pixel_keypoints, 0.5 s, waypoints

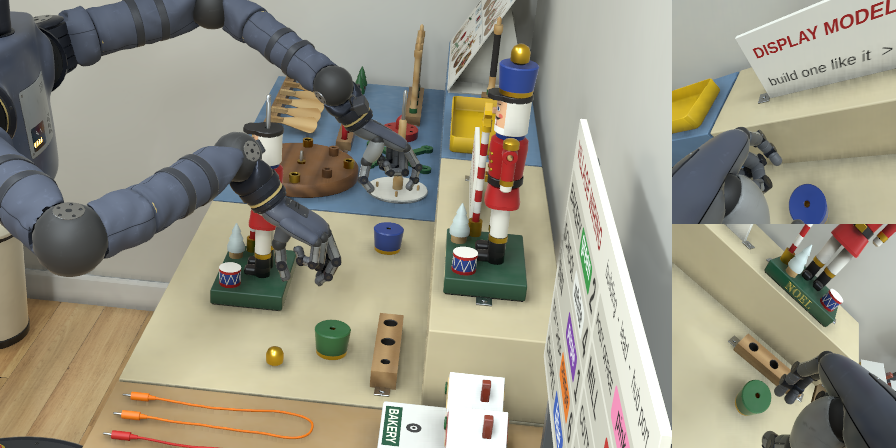R -51 77 1738, -5 90 42, 100 6 1, 37, tips 16 21 125, 24 73 126, 7 73 125, -10 40 66, -21 39 60. L 101 -67 2100, 1 98 21, -95 8 -30, 41, tips 15 -9 117, 15 -85 118, 6 -43 74, -10 -40 66, -22 -39 60. Base. Camera 953, 5 -90 -42

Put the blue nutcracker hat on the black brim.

R470467500446571500486574500t500500500i500500500m500500500r500500500l500500500 L554383509538478509569476508t500499500i500501500m500500500r500500500l500500500
